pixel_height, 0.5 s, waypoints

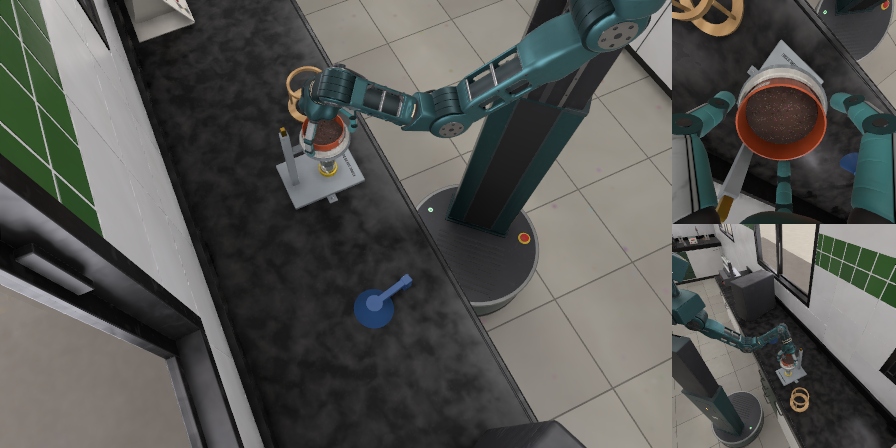R -72 1019 708, 0 100 1, 56 1 -83, 121, tips 0 -71 153, 59 34 152, -58 34 153. Base. Camera 1227, -4 91 41, 100 4 0

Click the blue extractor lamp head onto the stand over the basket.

R322125223500500500505t500500500i503502500m497502500 B500500500
